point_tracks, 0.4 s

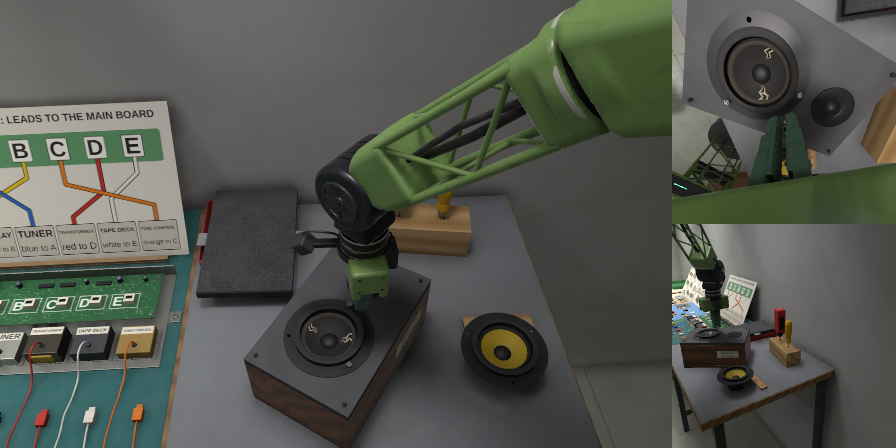R 38 119 824, 2 69 72, -14 -71 69, 8. Base. Camera 840, -2 -69 -72
0: (362.2, 250.0, 0.737)
1: (362.5, 311.1, 0.814)
2: (359.2, 295.9, 0.833)
base: (0.000, 0.000, 0.000)

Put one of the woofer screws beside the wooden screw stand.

0: (435.5, 235.6, 0.752)
1: (429.3, 294.9, 0.832)
2: (424.4, 284.6, 0.845)
